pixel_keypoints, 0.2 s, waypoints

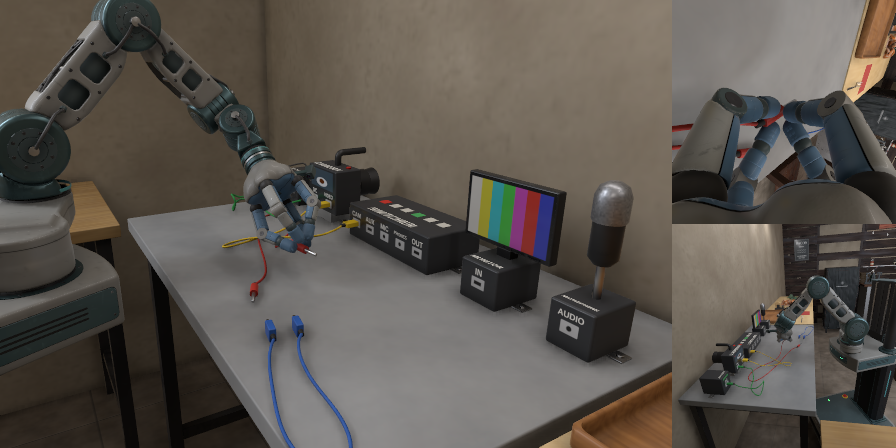R -63 23 920, 47 79 -38, -28 -28 -92, 12, tips 0 -19 157, 12 0 155, 0 12 155, -20 0 157. Base. Camera 391, 0 -95 -31

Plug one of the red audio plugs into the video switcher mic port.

R435436499475512511474508522t500506497i496500497m500496497r512500494 B500500500
